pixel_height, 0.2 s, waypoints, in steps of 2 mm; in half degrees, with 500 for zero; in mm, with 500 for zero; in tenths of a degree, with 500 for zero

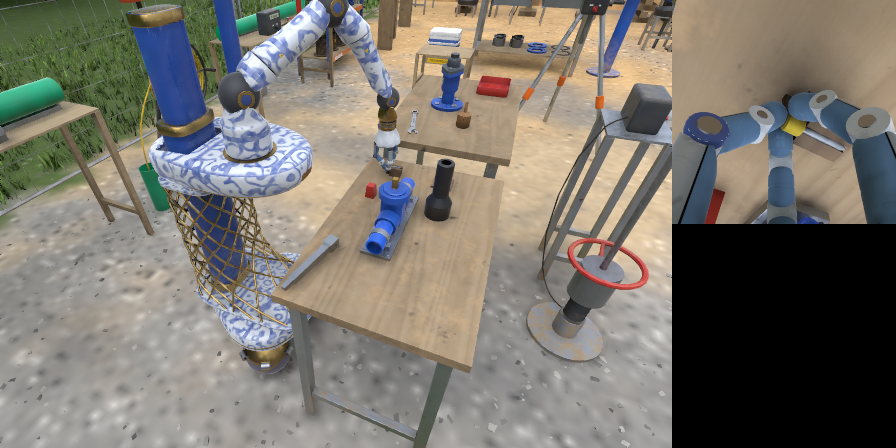R 172 700 1180, 5 100 0, 93 -5 -35, 6, tips 0 -6 146, 13 5 147, -12 4 147. Base. Camera 1433, -1 64 77, 100 2 0

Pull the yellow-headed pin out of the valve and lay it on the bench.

R386165366500500500499t500499500i501500500m499500500 B500500500
